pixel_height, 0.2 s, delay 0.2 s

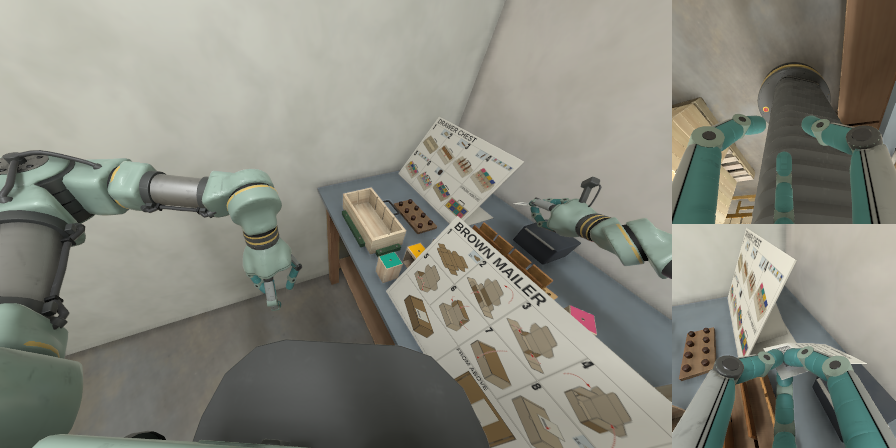R 578 420 494, 4 39 92, 86 46 -23, 2, tips 0 -9 145, 8 4 145, -7 5 146. L -132 460 247, 2 99 -16, 77 9 64, 44, tips 0 30 146, 26 -15 146, -26 -15 146. Base. Head 3 45. Camera 631, 0 71 71, 100 0 0

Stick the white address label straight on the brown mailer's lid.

R535204211500500500498t500501500i499500500m503498499 L276290171500500500501t500500500i500500500m500500500 B496499495 E499500
